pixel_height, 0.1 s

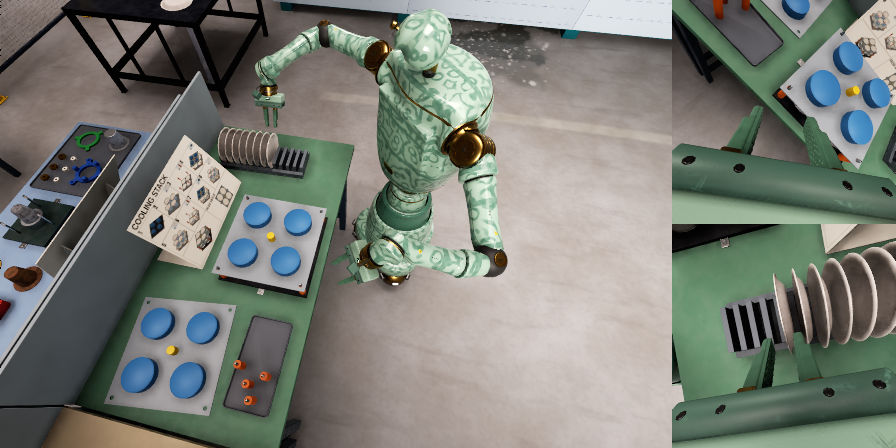R -290 949 1012, -7 90 -43, -98 1 18, 24. L -8 885 331, -65 76 -3, -31 -23 92, 50. Base. Camera 1127, -2 87 49, 100 2 0

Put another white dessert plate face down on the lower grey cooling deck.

R270124175 L338271241 B500500500
